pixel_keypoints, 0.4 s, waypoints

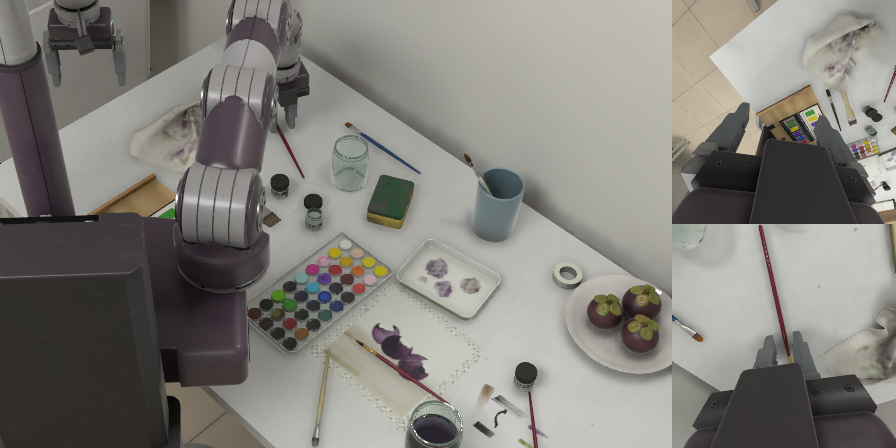R -104 -193 1988, -4 67 74, -93 25 -27, 26. L -406 -244 1735, -4 67 74, 100 -3 9, 94. Base. Camera 1385, 4 -67 -74

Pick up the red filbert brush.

R444276502456346502433354502 L244190500289277500219279500 B500499501
